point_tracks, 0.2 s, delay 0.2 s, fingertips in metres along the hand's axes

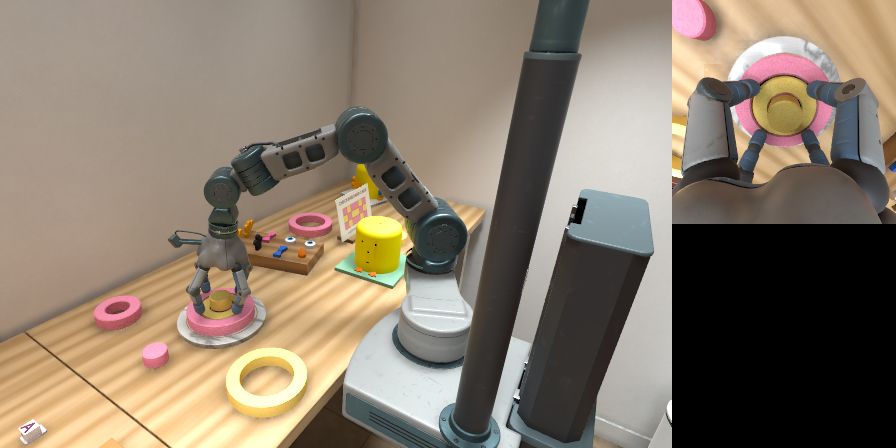R -259 163 938, -14 90 41, 59 -25 76, 88, tips 0 -55 159, 52 0 159, 0 52 159, -52 0 159. Base. Camera 609, 3 -91 -41
0: (221.6, 248.4, 0.890)
1: (200.0, 304.8, 0.897)
2: (238.5, 286.3, 0.980)
3 thumb: (0.000, -0.055, 0.159)
4 index: (0.052, 0.000, 0.159)
5 middle: (0.000, 0.052, 0.159)
6 ring: (-0.052, 0.000, 0.159)
base: (0.000, 0.000, 0.000)

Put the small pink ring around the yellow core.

0: (221.9, 238.0, 0.879)
1: (190.1, 296.7, 0.874)
2: (241.5, 275.0, 0.983)
3 thumb: (0.000, -0.070, 0.158)
4 index: (0.070, 0.000, 0.158)
5 middle: (0.000, 0.070, 0.158)
6 ring: (-0.070, 0.000, 0.158)
